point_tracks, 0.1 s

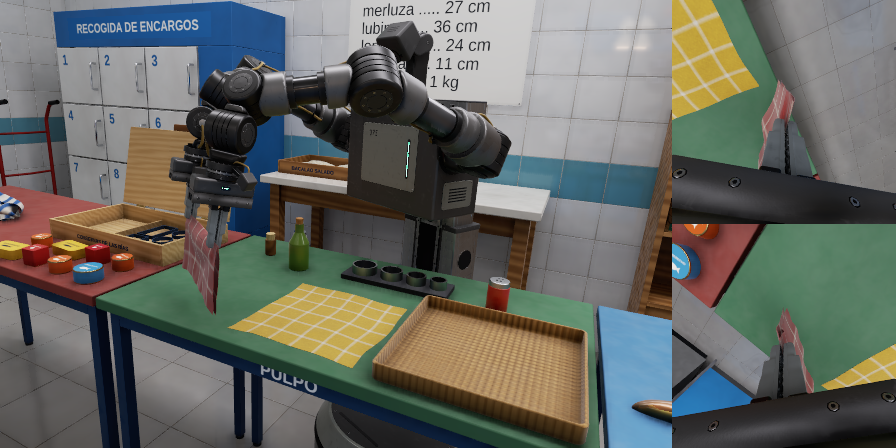R -335 -25 1083, -20 96 18, 87 8 49, 2. L -232 32 892, -20 96 18, -87 -8 -49, 2. Base. Camera 466, 4 -96 -26
0: (197.3, 160.7, 1.061)
1: (184.9, 211.5, 1.078)
2: (194.7, 212.5, 1.088)
10: (222.6, 178.1, 0.870)
11: (207.2, 239.6, 0.887)
12: (218.7, 240.3, 0.897)
base: (0.000, 0.000, 0.000)

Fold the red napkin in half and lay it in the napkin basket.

0: (204.5, 163.6, 1.020)
1: (187.5, 215.3, 1.035)
2: (196.7, 217.0, 1.043)
10: (222.6, 182.8, 0.822)
11: (201.7, 246.5, 0.837)
12: (212.9, 248.2, 0.846)
